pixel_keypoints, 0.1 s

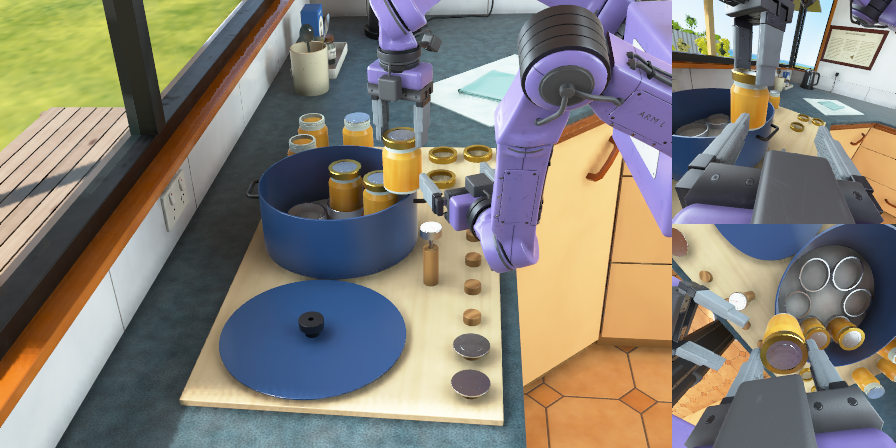R 110 -149 1354, 7 85 52, -86 -21 46, 61. L 195 -75 1328, -25 -48 84, 97 -19 18, 94. Base. Camera 817, -6 -86 -51

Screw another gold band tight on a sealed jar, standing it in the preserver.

R546263502569361518528369486 L647482500 B500500500
